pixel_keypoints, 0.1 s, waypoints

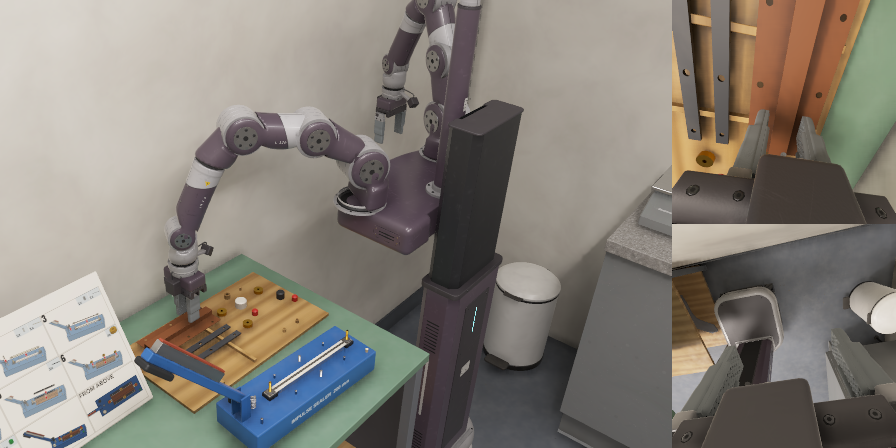R 164 -278 2180, -5 86 51, 63 -37 68, 94. L -355 212 1690, -4 86 51, -78 -35 53, 31. Base. Camera 1127, 5 -86 -51

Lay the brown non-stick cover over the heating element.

R555310500 L346580503343634502357647502 B500500499
